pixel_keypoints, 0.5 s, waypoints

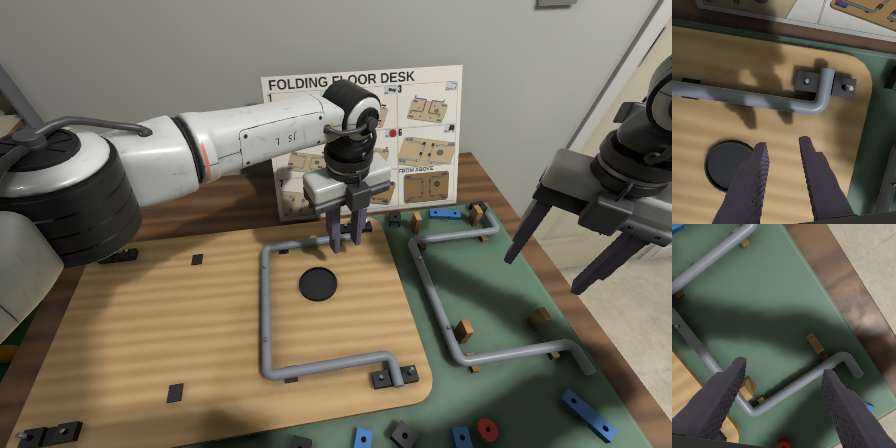R 296 62 451, 0 67 75, 82 43 -38, 78. L 17 31 594, 0 67 74, 90 -32 30, 32. Base. Camera 540, 0 -67 -74

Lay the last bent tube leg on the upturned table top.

R759476501672541500746589500 L511452500521517500497531500 B479501432
